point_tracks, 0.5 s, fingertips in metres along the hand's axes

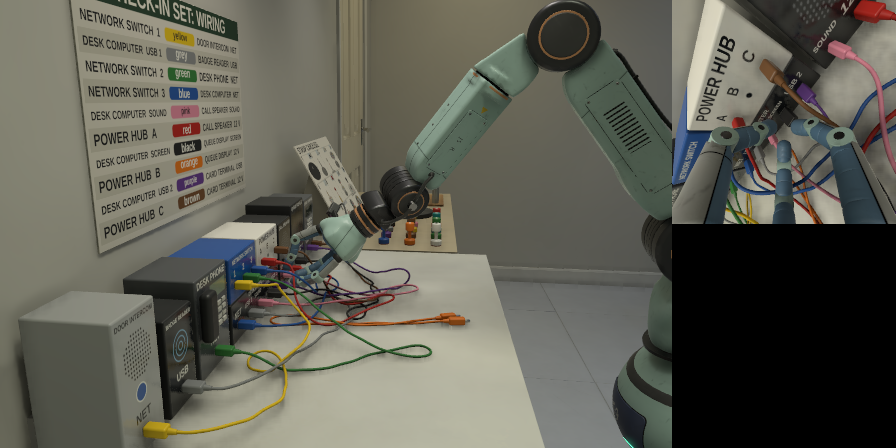R -75 91 1018, -78 59 21, 61 78 11, 20, tips 0 -18 146, 16 9 146, -16 9 147. Base. Camera 381, -1 -98 -22
0: (345.2, 234.1, 0.992)
1: (288.3, 263.1, 1.015)
2: (301.5, 279.4, 1.020)
3 thumb: (0.000, -0.018, 0.146)
4 index: (0.016, 0.009, 0.146)
5 middle: (-0.016, 0.009, 0.147)
base: (0.000, 0.000, 0.000)

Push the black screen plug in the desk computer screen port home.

0: (344.6, 239.0, 0.994)
1: (287.8, 267.7, 1.017)
2: (301.0, 284.1, 1.021)
5 middle: (-0.015, 0.009, 0.146)
